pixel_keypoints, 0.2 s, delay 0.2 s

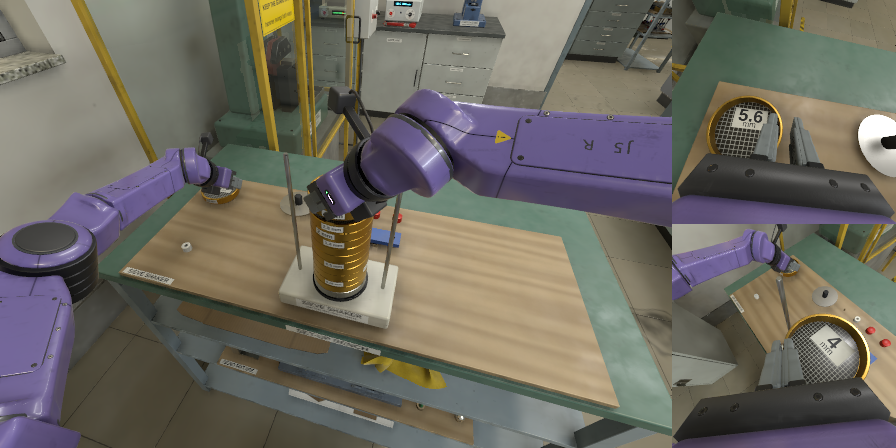R -28 -35 452, -51 17 84, 69 -50 52, 4. L -294 -118 874, 19 4 98, 96 19 -20, 20. Base. Camera 1434, 0 -72 -69

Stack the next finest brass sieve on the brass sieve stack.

R528439523476476521486467515 L374434519 B500500500
